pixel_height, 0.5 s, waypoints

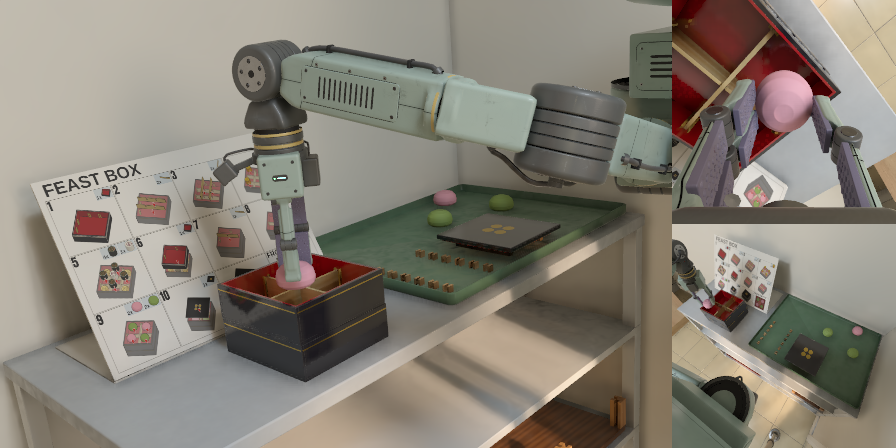R -87 309 924, 0 100 1, 1 1 -100, 44. Base. Camera 458, -3 28 96, 100 10 0

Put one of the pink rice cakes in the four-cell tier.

R296292104500500500499
